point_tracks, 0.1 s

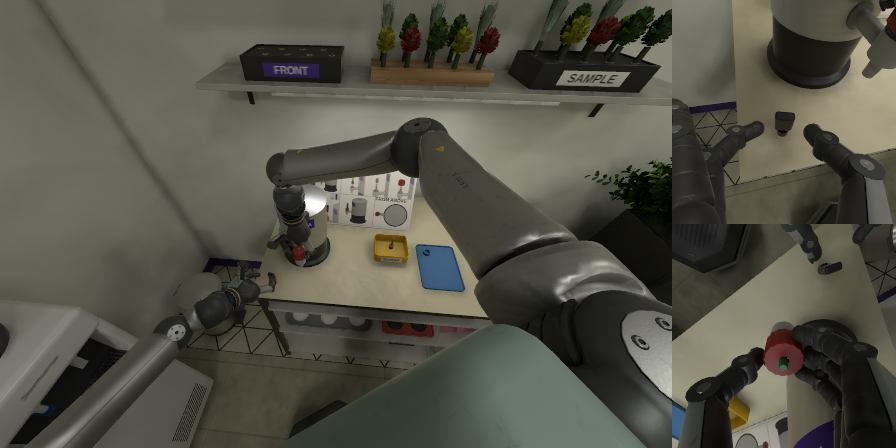R -117 86 756, -1 67 74, -83 -42 37, 36, tips 0 -27 145, 23 17 145, 0 27 147, -23 17 145. L -239 180 788, 27 -13 96, 94 24 -23, 39, tips 0 29 145, 23 -96 135, 0 -28 146, -23 -103 129. Base. Head -25 47. Camera 784, 0 -68 -73
0: (293.8, 225.0, 0.668)
1: (305.2, 254.2, 0.746)
2: (291.7, 246.0, 0.767)
3: (0.000, -0.027, 0.145)
4: (0.023, 0.017, 0.145)
5: (0.000, 0.027, 0.147)
6: (-0.023, 0.017, 0.145)
10: (239.6, 291.8, 0.674)
11: (270.9, 279.7, 0.781)
12: (255.3, 274.6, 0.795)
13: (0.000, 0.029, 0.145)
14: (0.023, -0.096, 0.135)
15: (0.000, -0.028, 0.146)
16: (-0.023, -0.103, 0.129)
base: (0.000, 0.000, 0.000)
head: (-0.429, 0.817)

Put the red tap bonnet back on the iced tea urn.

0: (293.8, 225.2, 0.667)
1: (305.7, 253.9, 0.747)
2: (291.3, 246.2, 0.766)
3: (0.000, -0.027, 0.144)
4: (0.023, 0.018, 0.145)
5: (0.000, 0.029, 0.147)
6: (-0.023, 0.019, 0.145)
10: (239.6, 291.8, 0.674)
11: (270.9, 279.8, 0.781)
12: (255.3, 274.6, 0.795)
14: (0.023, -0.100, 0.132)
